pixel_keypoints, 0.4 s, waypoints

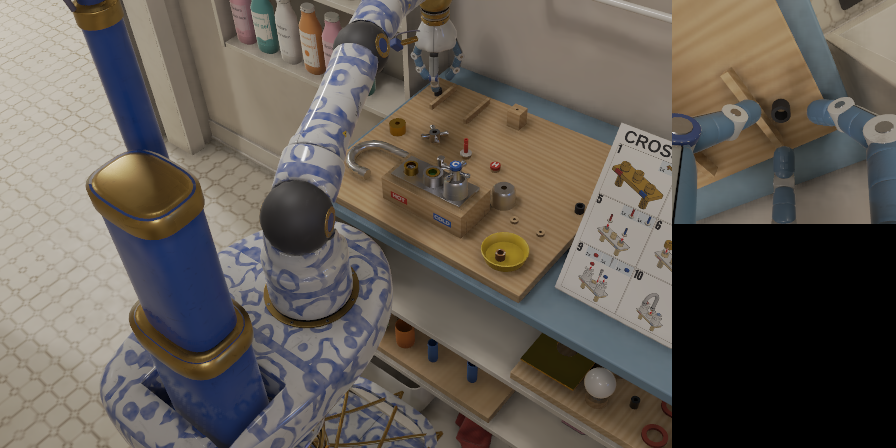R 222 -322 1711, 11 68 72, 19 -73 66, 40, tips 0 -28 147, 25 14 147, -24 14 146. Base. Camera 1799, -10 -71 -70

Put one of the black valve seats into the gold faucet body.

R599223507600301510601283504t500508500i492495500m506497500 B500500499
